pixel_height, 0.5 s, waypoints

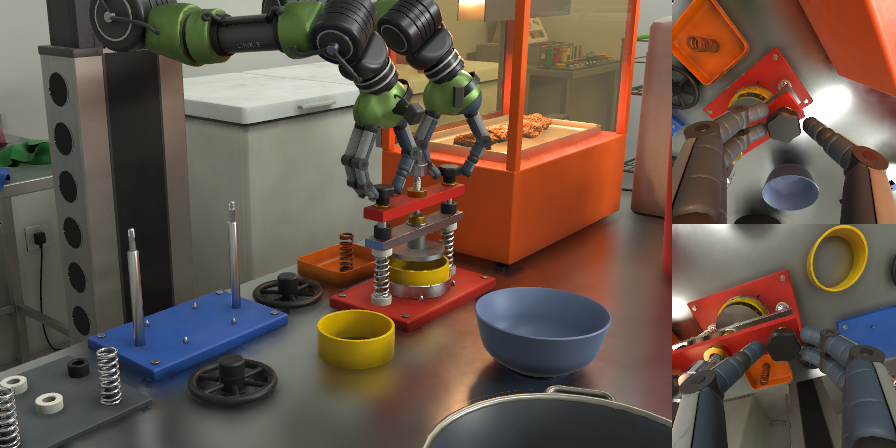R 64 291 1150, -1 100 -1, -80 -1 -60, 36, tips 0 -29 145, 12 25 146, -12 25 147. L 178 294 1278, -1 100 0, 99 1 11, 35, tips 0 28 145, 12 -24 146, -12 -24 146. Base. Camera 488, 0 29 96, 100 0 0

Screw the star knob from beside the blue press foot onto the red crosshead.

R382185198502394499479t500506499i500495499m500494499 L449166195501395499481t500494500i500505499m500505499 B501499500
